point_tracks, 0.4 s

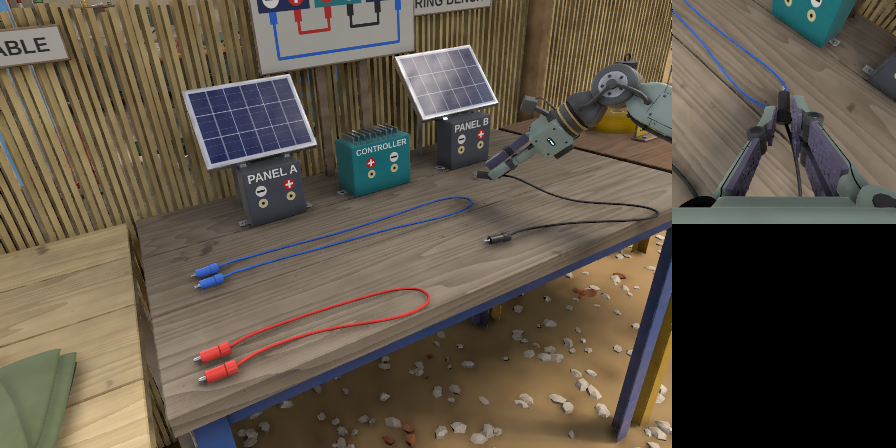R 337 -114 892, -59 49 65, 37 -55 75, 16. Base. Camera 412, -10 -89 -45
0: (549.8, 131.9, 0.814)
1: (496.5, 172.2, 0.878)
2: (497.9, 164.2, 0.905)
base: (0.000, 0.000, 0.000)

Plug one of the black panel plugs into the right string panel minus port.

0: (540.4, 120.4, 0.859)
1: (493.0, 154.3, 0.946)
2: (496.7, 151.0, 0.959)
